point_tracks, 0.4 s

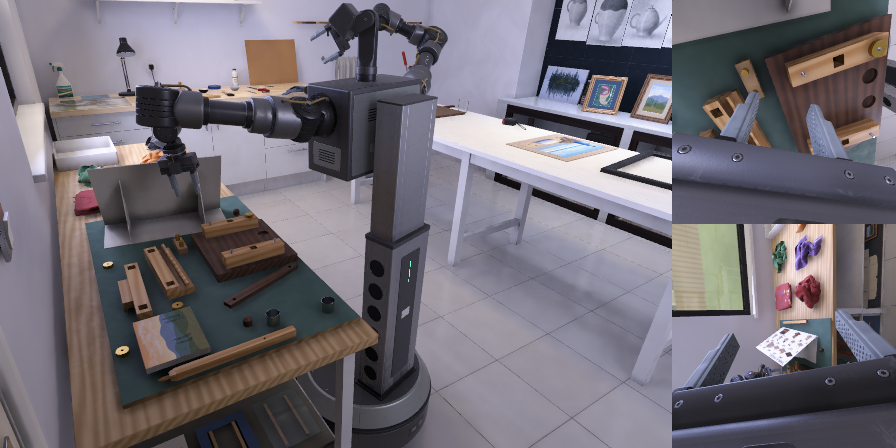R -70 -731 1852, -87 45 19, 43 51 74, 110. L -479 -106 1426, 13 87 48, 99 -12 -5, 54. Base. Camera 736, 1 -90 -43
0: (343.2, 33.6, 1.830)
1: (311.0, 36.1, 1.803)
2: (325.1, 61.1, 1.900)
10: (175.4, 155.2, 1.369)
11: (197.9, 188.7, 1.424)
12: (175.4, 191.6, 1.428)
base: (0.000, 0.000, 0.000)

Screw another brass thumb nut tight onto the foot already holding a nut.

0: (343.3, 33.7, 1.831)
1: (311.1, 36.1, 1.804)
2: (325.2, 61.2, 1.901)
10: (140.1, 173.5, 1.324)
11: (165.2, 204.6, 1.398)
12: (141.0, 212.2, 1.371)
